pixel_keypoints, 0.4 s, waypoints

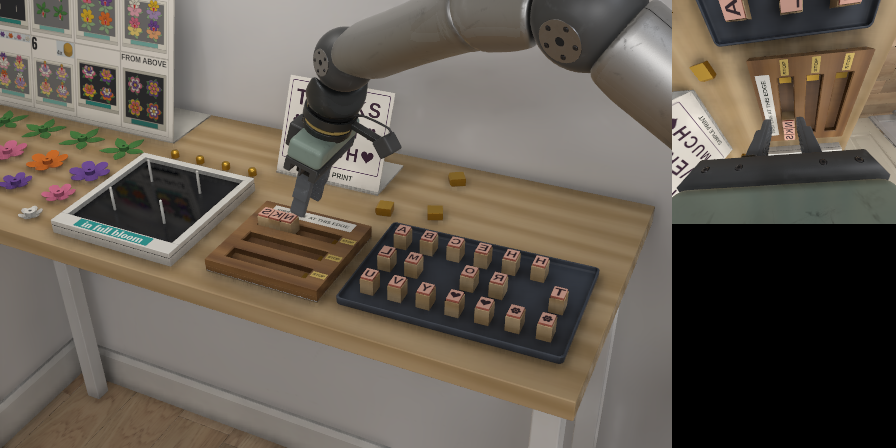R -39 -35 1221, -22 73 64, -46 50 -73, 35. Base. Camera 705, -4 -84 -55

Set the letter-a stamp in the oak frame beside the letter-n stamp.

R593371479575463480559493480 B500500500
